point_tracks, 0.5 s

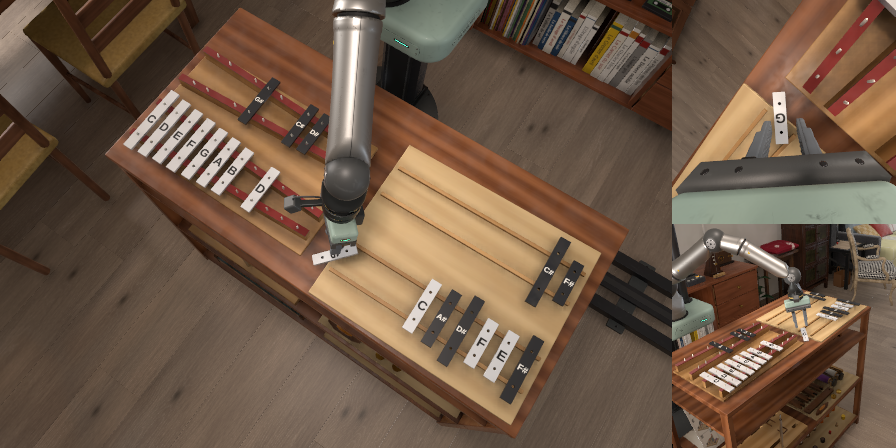R -5 31 1064, -10 48 87, -20 -87 46, 35. Base. Camera 1942, -2 -33 -94
0: (338.9, 208.0, 0.960)
1: (335.0, 250.9, 1.052)
2: (329.7, 226.6, 1.077)
base: (0.000, 0.000, 0.000)

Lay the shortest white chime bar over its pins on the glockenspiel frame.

0: (342.4, 212.2, 0.962)
1: (338.0, 254.7, 1.054)
2: (333.1, 230.2, 1.079)
